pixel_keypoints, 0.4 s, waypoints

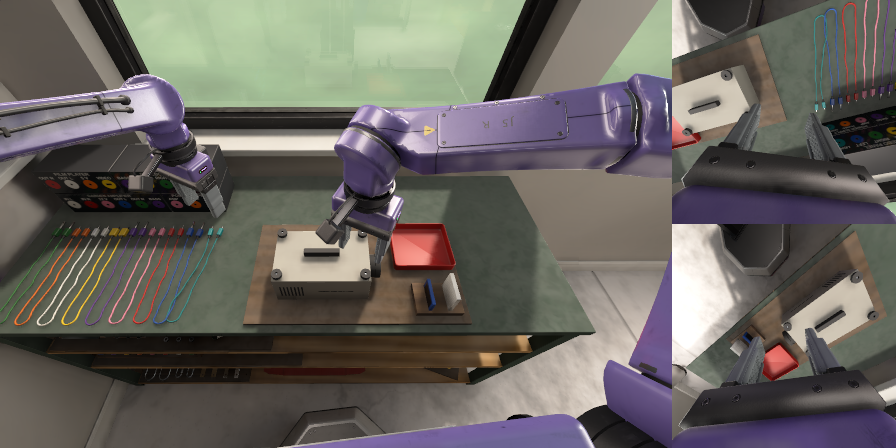R 46 39 499, 0 63 78, -89 -35 29, 58. L -271 -43 583, -1 63 78, -89 -36 28, 63. Base. Head -6 52. Camera 727, 0 -62 -78

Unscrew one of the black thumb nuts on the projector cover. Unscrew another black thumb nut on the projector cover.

R537497723541565684520537686 L403425640409472623425496616 B500500500 E503500
